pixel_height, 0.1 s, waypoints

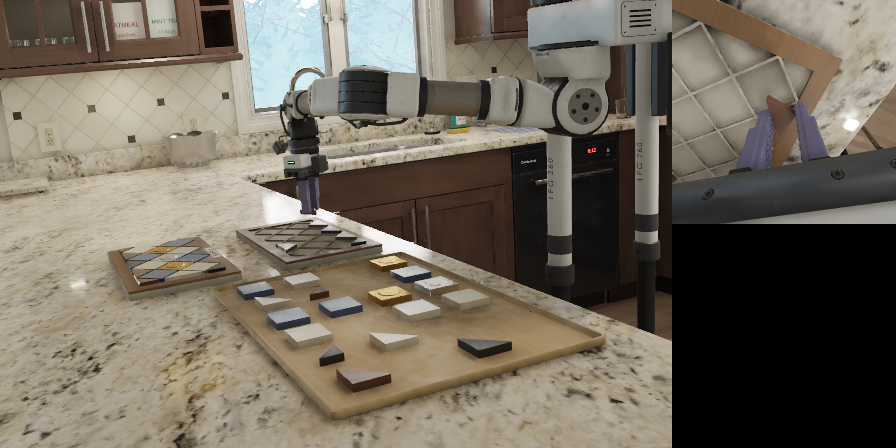R -83 291 1578, 0 100 -1, 52 0 86, 23. Base. Camera 348, -2 21 98, 100 9 0

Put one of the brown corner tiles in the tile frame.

R307207046501483500495 B500500500
